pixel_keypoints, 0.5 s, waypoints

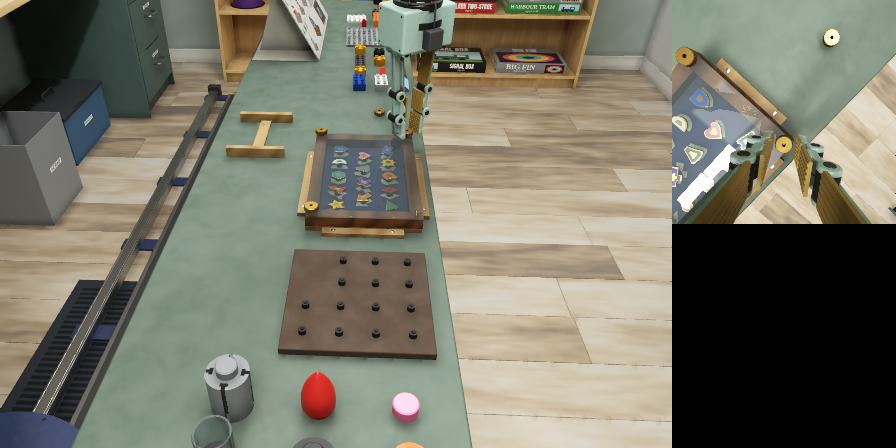R 147 -207 1162, 0 80 60, 85 -32 43, 31. Base. Camera 589, 0 -80 -60

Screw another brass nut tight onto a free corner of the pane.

R575264500569357492572340508 B500500500
